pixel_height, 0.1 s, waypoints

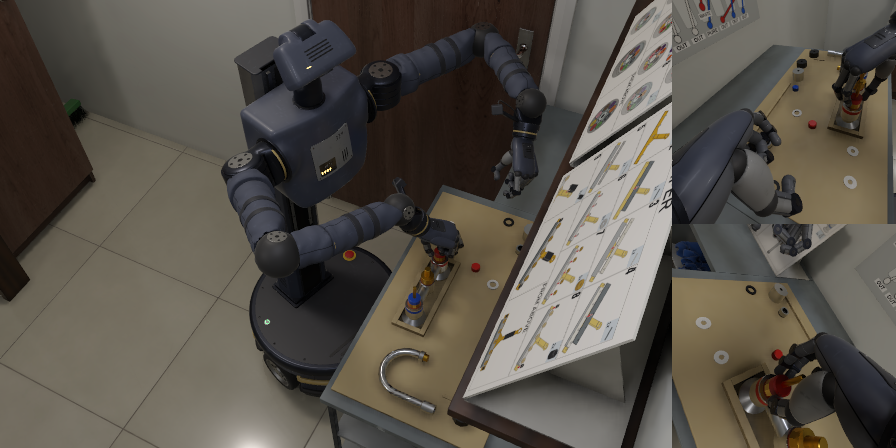R 156 1460 1089, 0 100 0, 99 0 12, 25, tips 15 26 125, 23 67 126, 6 67 125, -10 41 66, -21 39 60. L 317 1416 1244, -48 87 -13, -26 0 96, 25, tips 16 -19 106, 16 -75 108, 6 -43 74, -10 -40 66, -21 -39 59. Base. Camera 1556, -5 77 63, 100 7 0

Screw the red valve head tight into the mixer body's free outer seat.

R439250095501469500484t500504500i500496500m500496500r500500500l501500499 L498187140500500500501t500500500i500500500m500500498r500500499l500500500 B501500499
